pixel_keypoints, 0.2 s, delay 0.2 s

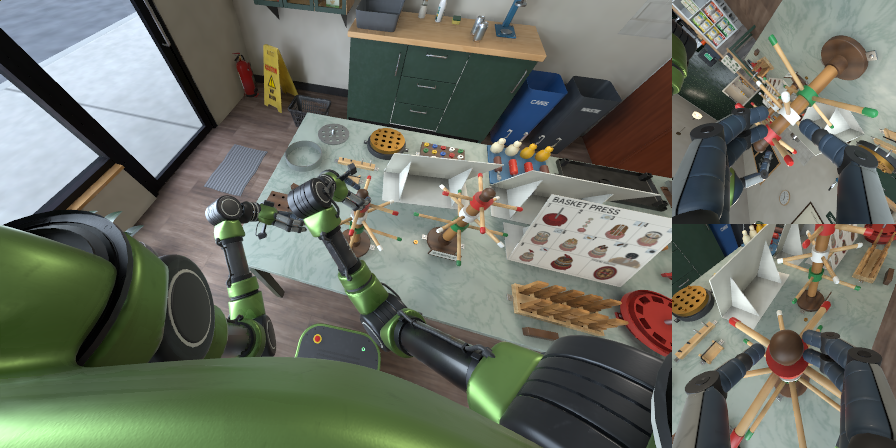R 75 -92 687, 71 9 70, 36 81 -47, 41, tips 0 -30 145, 12 28 147, -12 28 146. L -111 -3 741, 93 24 26, -17 -33 93, 34, tips 0 26 145, 12 -25 147, -12 -25 147. Base. Camera 898, 0 -50 -87

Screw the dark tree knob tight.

R513465456514449489535462507t500500500i500500500m500500500 L429483499465492505466502493t500500500i500500500m500500500 B500500500
